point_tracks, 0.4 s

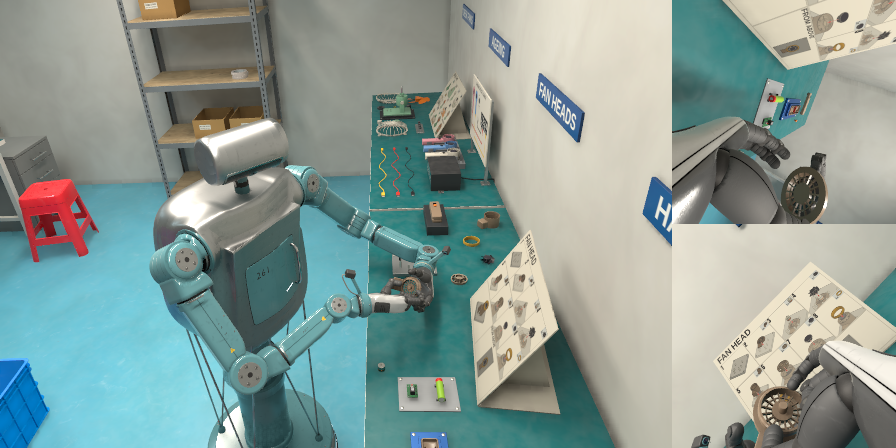R 205 172 1414, 62 -37 69, 78 34 -52, 28, tips 16 18 107, 17 77 108, 6 45 63. L 220 178 1437, -51 -14 -85, -16 -95 25, 74, tips 15 -2 125, 24 -91 125, 6 -91 125. Base. Camera 1045, -7 -86 -50
0: (385.5, 306.4, 1.331)
1: (402.3, 282.0, 1.426)
2: (417.3, 289.1, 1.401)
3: (0.016, 0.018, 0.107)
4: (0.017, 0.077, 0.108)
5: (0.006, 0.045, 0.063)
10: (428.9, 288.2, 1.539)
11: (410.3, 270.4, 1.449)
12: (417.1, 303.7, 1.426)
13: (0.015, -0.002, 0.125)
14: (0.024, -0.091, 0.125)
15: (0.006, -0.091, 0.125)
base: (0.000, 0.000, 0.000)

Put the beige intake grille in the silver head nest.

0: (384.9, 309.3, 1.313)
1: (403.1, 289.2, 1.411)
2: (413.5, 293.9, 1.394)
3: (0.016, 0.025, 0.105)
4: (0.018, 0.069, 0.106)
10: (434.7, 264.7, 1.545)
11: (414.1, 249.5, 1.454)
12: (426.8, 281.1, 1.430)
